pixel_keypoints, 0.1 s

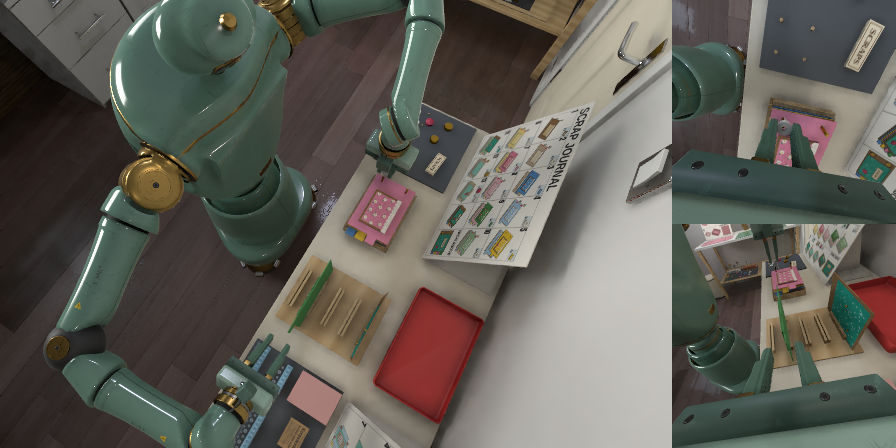R -124 253 747, 45 -55 71, 86 46 -19, 30. L 127 -137 914, 0 30 95, 86 48 -15, 19. Base. Camera 920, 0 -31 -95

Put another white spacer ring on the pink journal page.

R403756500 L555385502553424502543415501 B500500500
